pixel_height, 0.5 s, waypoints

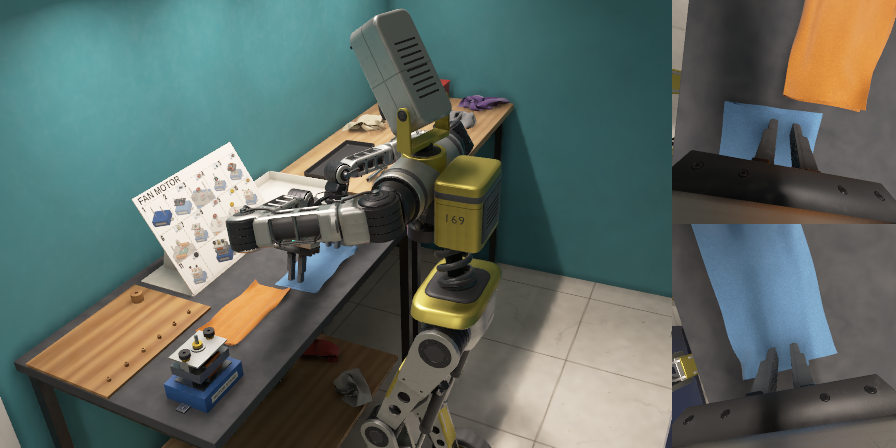R -71 948 1647, -13 97 -22, -87 0 50, 18. L -170 948 1478, -12 97 -23, -87 1 49, 18. Base. Camera 970, -3 47 88, 100 7 0

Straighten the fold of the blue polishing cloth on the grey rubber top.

R332244015 L295278015500500500500 B500500500
